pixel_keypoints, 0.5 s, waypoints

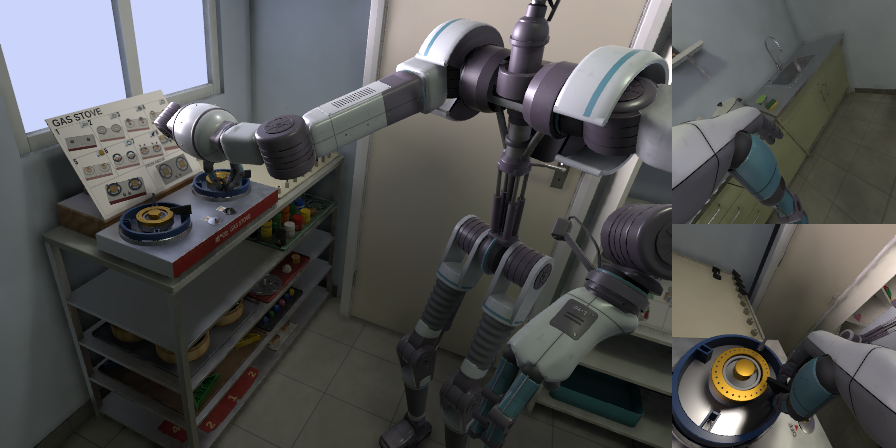R -354 -130 1433, -1 85 52, 93 -18 31, 16, tips 22 39 153, 31 76 155, 6 76 154. L 233 227 567, -7 86 50, 81 -24 53, 119, tips 22 14 152, 30 -130 154, 6 -130 154. Base. Camera 755, 7 -86 -50

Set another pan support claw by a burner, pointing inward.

R384378494381433494395429496t500501500i499501500m500500500 B500500500
